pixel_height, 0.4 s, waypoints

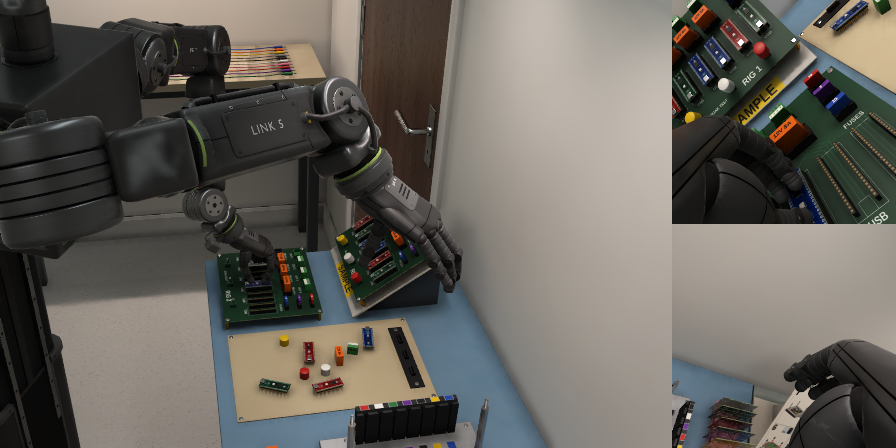R 96 517 727, 0 100 0, 97 0 -24, 81, tips 13 -10 103, 18 89 104, 3 90 105, -11 90 102, -24 88 86. L -132 974 1317, 0 100 0, -98 0 -19, 13, tips 14 -27 105, 20 -52 105, 5 -52 105, -8 -34 55, -18 -32 50. Base. Camera 1020, 2 54 84, 100 -3 0

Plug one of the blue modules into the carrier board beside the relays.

R406266502500500500500 L264272069500512500522t499515500i500492501m500492500r500500501l500500500 B500500500
